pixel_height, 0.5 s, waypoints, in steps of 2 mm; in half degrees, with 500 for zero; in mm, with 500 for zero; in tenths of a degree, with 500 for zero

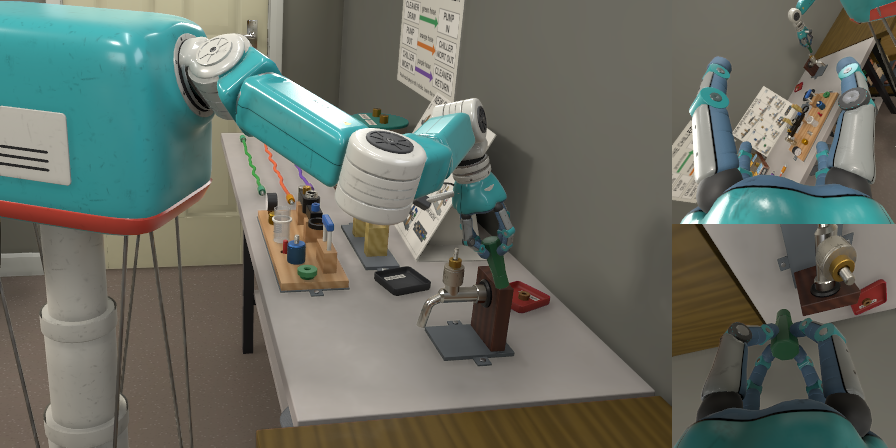R 273 454 1119, 35 94 3, 71 -28 64, 23, tips 0 -17 122, 18 0 123, 0 20 122, -19 0 122. L -472 260 1626, 90 7 -44, -44 4 -90, 126, tips 0 73 123, 73 0 123, 0 -73 123, -73 0 123. Base. Camera 1561, 2 36 93, 100 -5 0

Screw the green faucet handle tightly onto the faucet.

R469206578490468519485t500523486i467500477m500468479r532500479 L108054650 B500500500
